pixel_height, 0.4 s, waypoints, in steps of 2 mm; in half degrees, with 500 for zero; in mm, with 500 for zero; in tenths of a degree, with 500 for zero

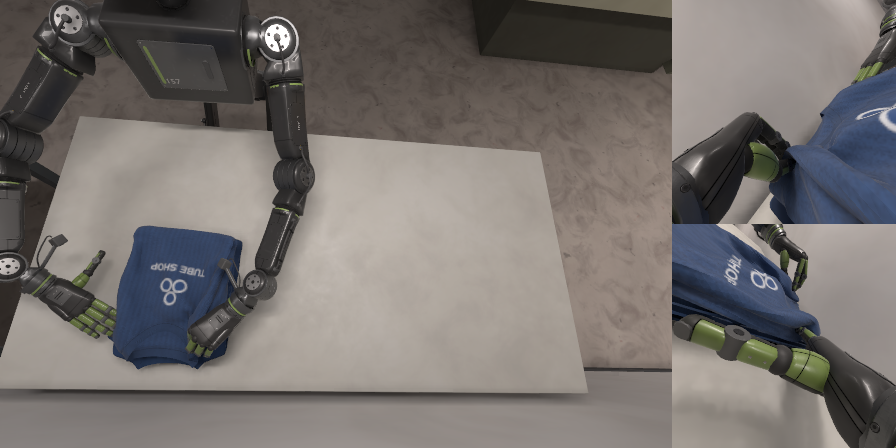R -537 937 53, 22 96 -15, 81 -27 -52, 96, tips 122 3 33, 27 144 97, 3 154 101, -18 145 97, -40 121 88. L -267 861 -39, -47 76 -45, 56 65 52, 2, tips 15 -34 125, 22 -51 126, 4 -52 127, -12 -47 122, -27 -49 109. Base. Camera 1740, 9 95 31, 100 -10 0

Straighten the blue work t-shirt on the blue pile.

R105303402500500500500t500499500i500499501m501498502r500500500l500501498 L194341437501500499498t501486496i499505498m500501499r500498500l500499500 B500500500
